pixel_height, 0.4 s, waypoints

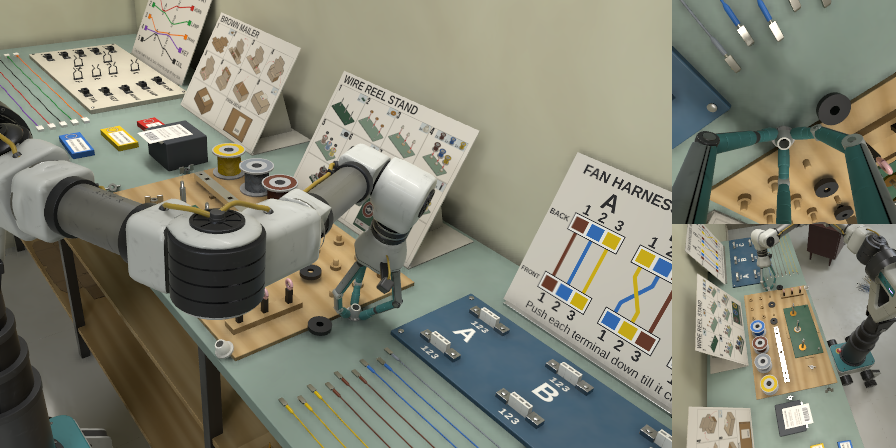R 70 728 954, -19 95 25, -86 -28 42, 18, tips 0 -15 198, 13 8 200, -14 8 200. Base. Camera 747, 2 50 86, 100 -5 0

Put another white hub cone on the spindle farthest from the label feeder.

R331281061495500496485t500515495i478486490m521488491
